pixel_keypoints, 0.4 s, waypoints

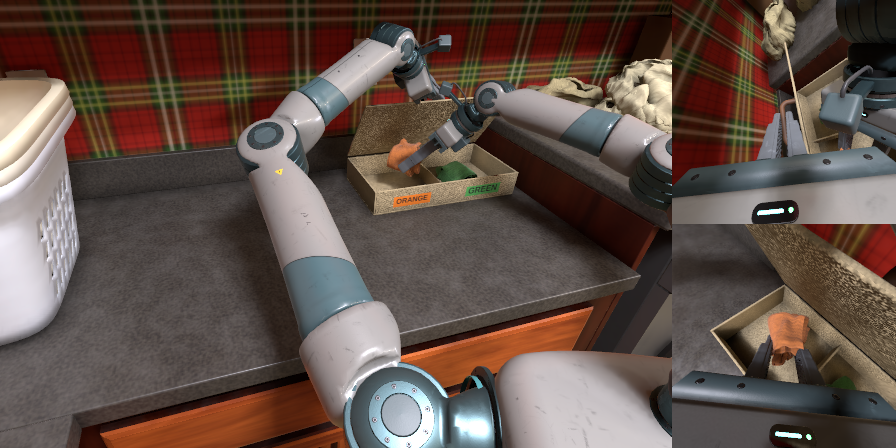R 182 -153 1026, -58 42 69, 52 -46 72, 36. L 249 -317 995, 55 11 83, 21 94 -26, 9. Base. Camera 524, 2 -83 -55

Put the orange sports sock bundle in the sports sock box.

R600400543562441544569431537 L581276500601311501599301499 B500500500
